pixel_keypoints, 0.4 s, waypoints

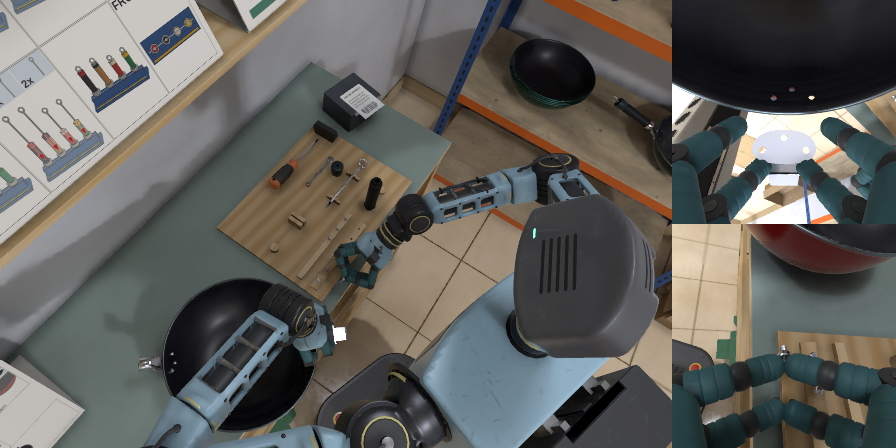R 17 122 1106, -68 65 35, -70 -71 -5, 0, tips 19 -7 109, 19 8 109, -19 6 110, -19 -6 112. L -32 224 964, 21 40 89, -15 -89 43, 53, tips 18 34 131, 19 -35 131, -19 -18 134, -19 18 134. Base. Camera 1090, 9 -46 -88

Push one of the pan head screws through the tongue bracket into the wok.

R552558521510603481505592481t500503498i500494495m500498499r500502499 L467646500481641499486691501t500500500i500501500m500513496r500486496 B500500500
